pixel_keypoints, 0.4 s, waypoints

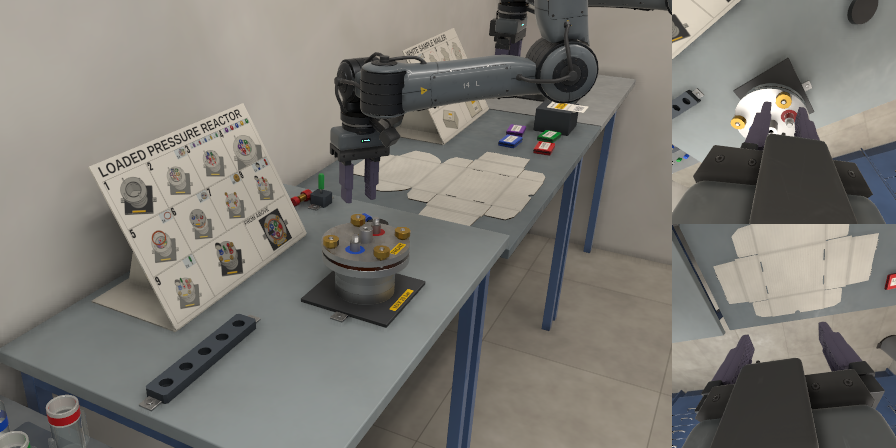R 398 -358 1716, -1 90 43, 46 -38 80, 94. L 41 -56 1327, -1 90 43, 93 -15 34, 36. Base. Camera 1510, 1 -90 -43

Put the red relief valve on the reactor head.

R674192500 L523357500 B531478500
